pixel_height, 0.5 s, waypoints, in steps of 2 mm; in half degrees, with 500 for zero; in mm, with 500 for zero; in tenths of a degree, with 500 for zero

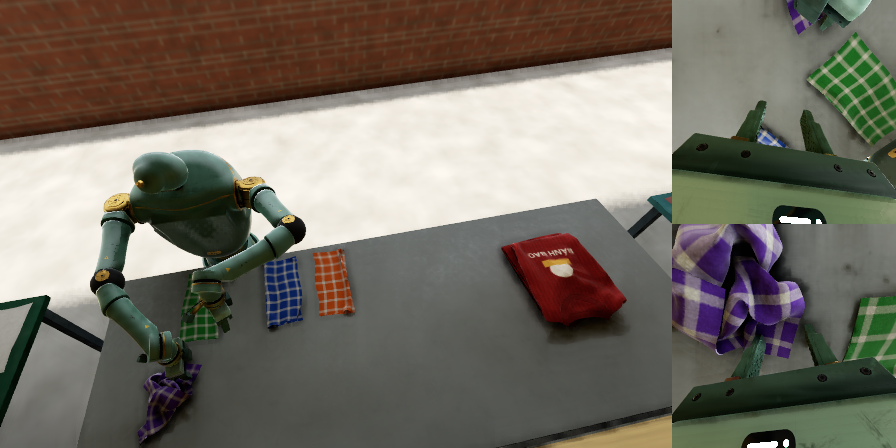R -547 1139 306, -1 100 -1, -34 0 94, 55. L -405 996 404, -9 99 -15, -63 6 77, 49. Base. Camera 1955, -3 78 62, 100 4 0

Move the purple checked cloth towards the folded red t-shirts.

R189366408499526500500 L221321480 B500500500
